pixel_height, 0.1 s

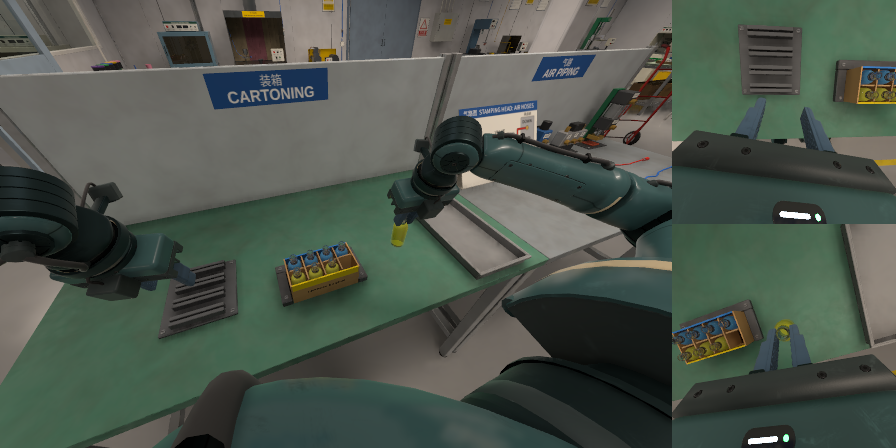R 151 319 382, -8 93 36, 97 -1 25, 17. L -274 312 215, -5 94 34, 99 0 15, 50. Base. Head -23 41. Camera 496, 0 66 75, 100 0 0

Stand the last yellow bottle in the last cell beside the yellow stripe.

R381222181499486500483 L168280184 B500500500 E500500
